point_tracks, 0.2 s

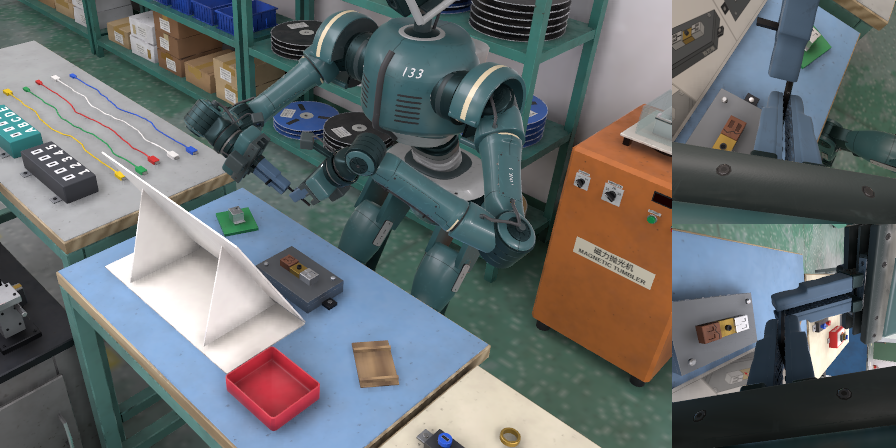R -108 -77 1419, 76 65 -3, 45 -56 -70, 5. L -75 -61 1419, -62 31 72, 49 -57 66, 5. Base. Camera 956, 2 -82 -58
0: (235.8, 145.6, 1.422)
1: (278.7, 187.9, 1.427)
2: (283.6, 180.6, 1.410)
10: (334.4, 171.2, 1.332)
11: (300.7, 189.4, 1.428)
12: (294.1, 196.1, 1.411)
base: (0.000, 0.000, 0.000)

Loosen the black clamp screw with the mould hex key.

0: (236.1, 145.6, 1.422)
1: (279.5, 187.2, 1.426)
2: (283.4, 181.2, 1.412)
10: (334.0, 171.1, 1.332)
11: (303.4, 186.2, 1.435)
12: (290.4, 199.6, 1.403)
